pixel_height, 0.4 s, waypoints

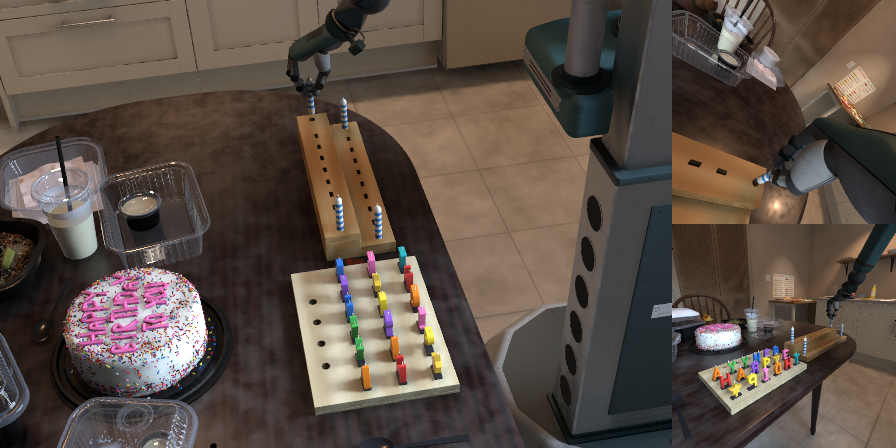R -100 891 1501, -4 100 5, -98 -5 21, 5, tips 15 37 124, 21 57 125, 4 57 125. Base. Camera 1016, -4 63 77, 100 6 0

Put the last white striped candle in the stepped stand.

R309091118500500500495t500503499i500498499m500499499 B500500500
